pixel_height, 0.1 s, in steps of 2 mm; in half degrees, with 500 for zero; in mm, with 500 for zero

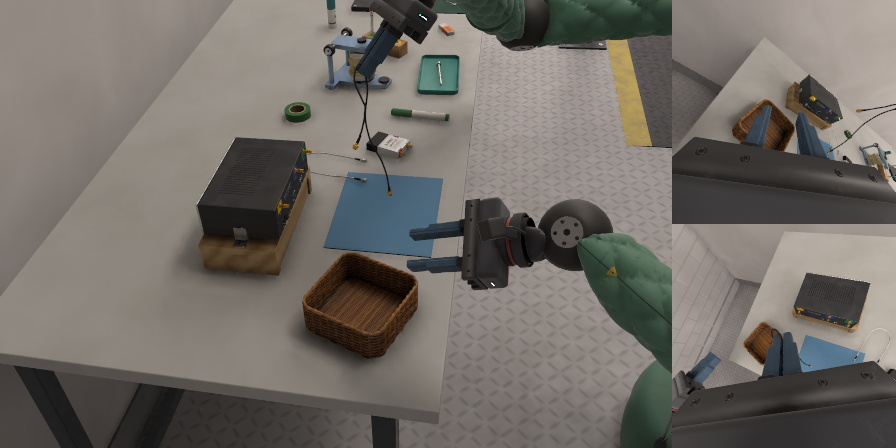R 13 494 955, -60 75 -28, -33 8 94, 2. L 70 645 705, -88 35 32, 15 -43 89, 36. Camera 1710, -4 64 77, 100 7 0

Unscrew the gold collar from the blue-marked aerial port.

R359082608504506505498 L435271536483507497504
